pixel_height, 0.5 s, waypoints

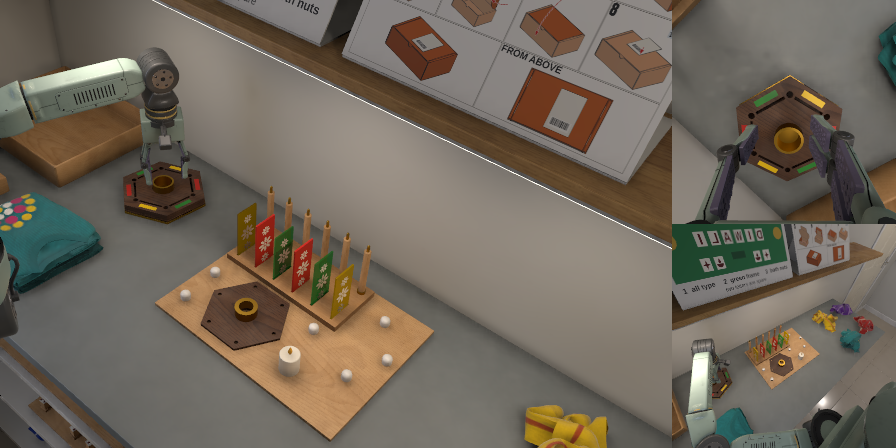R -284 930 1201, 0 100 0, -97 0 -26, 62. Base. Camera 1025, 6 66 75, 100 -9 0

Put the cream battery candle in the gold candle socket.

R199227098499508500496 B500500500
